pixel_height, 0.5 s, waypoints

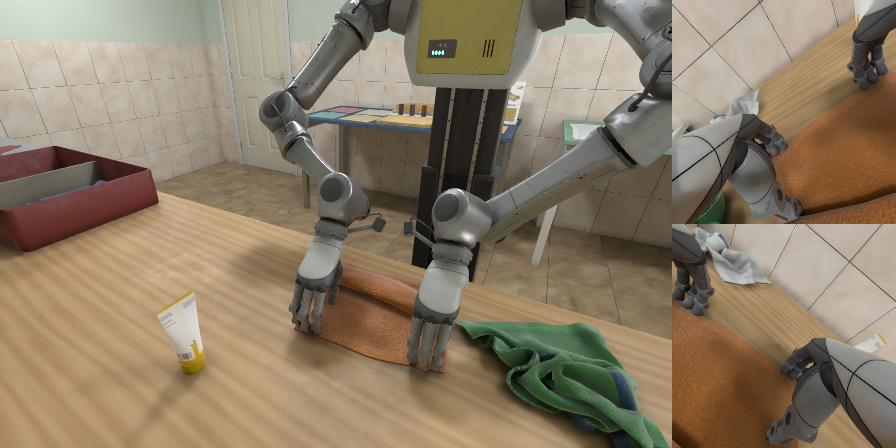R -26 455 512, -1 100 -1, -42 -1 -91, 71, tips 11 7 134, 25 94 135, 6 94 135, -12 95 131. L 152 455 436, -1 100 -1, 42 1 91, 71, tips 12 -8 134, 25 -95 135, 6 -95 135, -11 -95 131. Base. Camera 473, 0 45 89, 100 1 0

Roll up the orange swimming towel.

R323312015500500500493t501505500i500495500m500495500r500495500 L423341016500500500492t501495500i500505500m500505500r500505500 B500500500
